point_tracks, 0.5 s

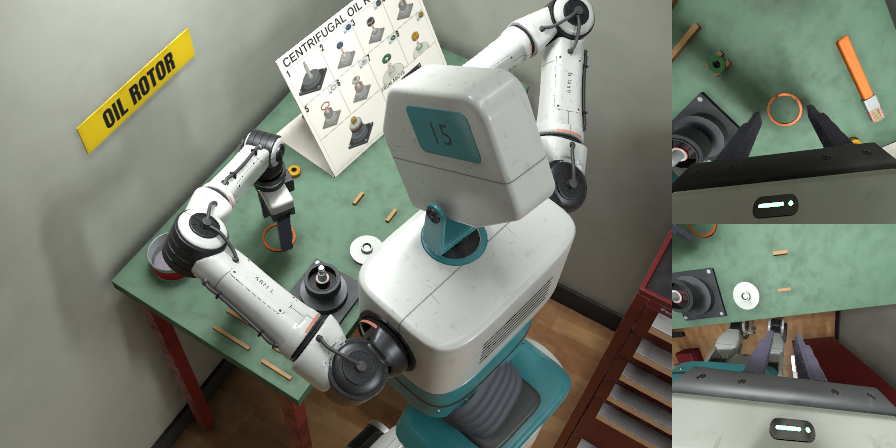R 181 -56 1574, 4 56 83, 75 -56 35, 39. L -123 9 1686, 4 57 82, -44 -73 52, 86. Base. Camera 2276, -4 -57 -82
0: (431.4, 155.6, 1.474)
1: (416.7, 202.7, 1.563)
2: (438.2, 186.3, 1.584)
10: (270.3, 192.8, 1.587)
11: (266.3, 208.9, 1.714)
12: (286.5, 245.9, 1.659)
base: (0.000, 0.000, 0.000)

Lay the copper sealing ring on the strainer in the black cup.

0: (431.2, 155.6, 1.474)
1: (416.6, 202.7, 1.563)
2: (438.1, 186.3, 1.584)
10: (271.5, 198.2, 1.606)
11: (267.3, 213.6, 1.732)
12: (287.4, 250.4, 1.677)
